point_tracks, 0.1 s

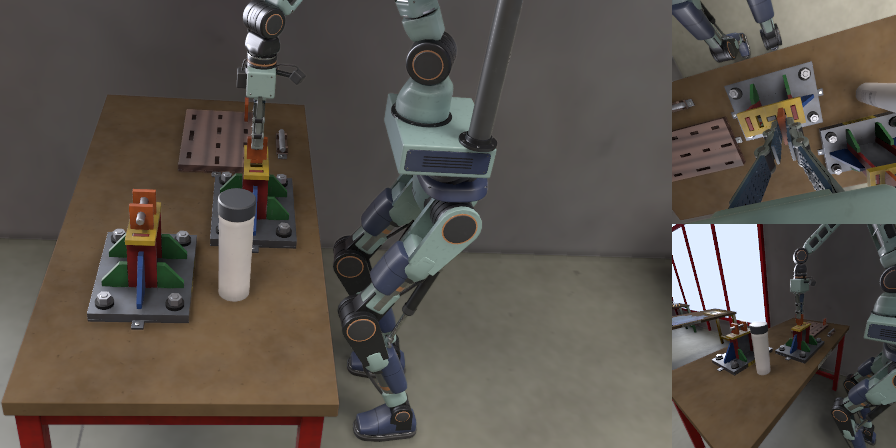R -178 -193 1789, -11 82 56, 9 57 -82, 9. Base. Camera 1839, 10 -82 -56
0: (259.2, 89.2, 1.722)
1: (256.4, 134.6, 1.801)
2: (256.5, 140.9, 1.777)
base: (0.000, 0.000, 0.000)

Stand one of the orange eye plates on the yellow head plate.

0: (259.1, 90.0, 1.723)
1: (256.4, 136.3, 1.799)
2: (256.4, 140.7, 1.782)
